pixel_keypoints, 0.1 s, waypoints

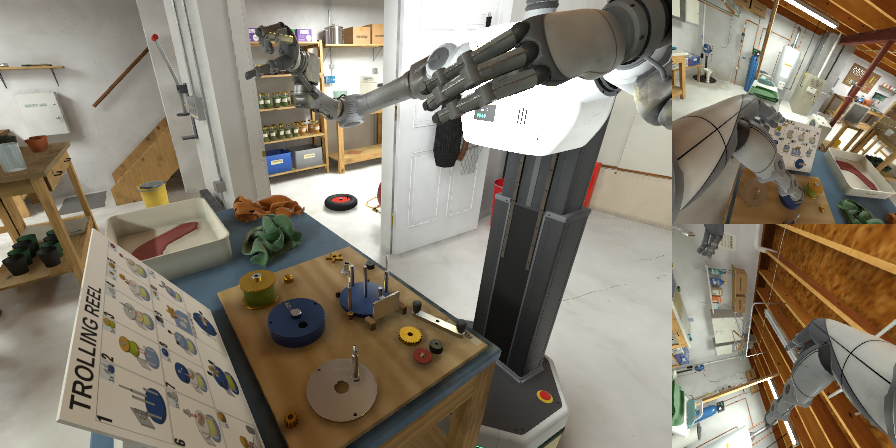R -173 -367 698, -69 48 -55, 38 -40 -83, 71, tips 9 -10 133, 17 108 136, 7 47 80, -11 43 72. L 147 -155 383, -63 26 73, 69 -24 68, 104, tips 9 10 133, 25 -112 135, 6 -113 135, -11 -113 131. Base. Camera 498, -4 -90 -43

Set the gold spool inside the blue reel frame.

R427295481418375511389329515t500500500i500505498m500500500r500500500 L737198501640308501595302501 B500500500
